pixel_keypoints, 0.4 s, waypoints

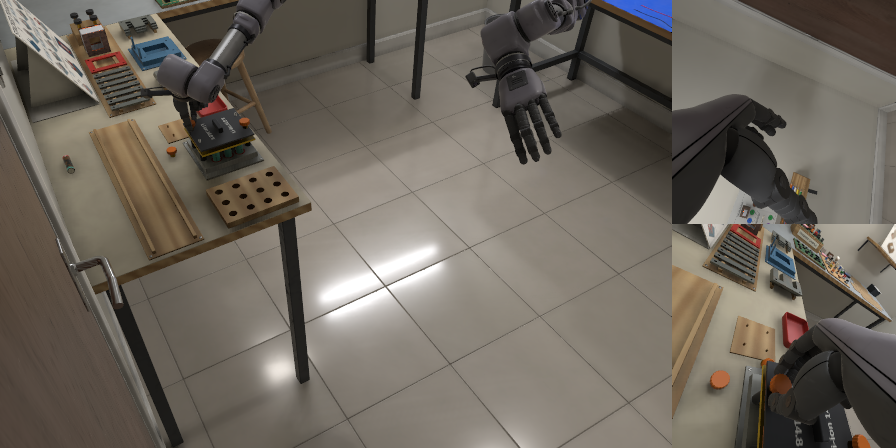R -376 -260 1568, 2 73 69, -11 -68 73, 19, tips 14 29 124, 22 64 125, 5 64 124, -12 43 56, -28 40 51. L 347 -135 1092, 41 90 17, 33 -32 89, 96, tips 15 12 123, 26 -105 124, 5 -106 125, -16 -106 122, -40 -102 103. Base. Camera 1778, -2 -73 -69

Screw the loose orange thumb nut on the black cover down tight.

R345286500353351504355343497t501507498i500496499m500497499r500500500l500499500 L668292499693376500690396500 B500500500
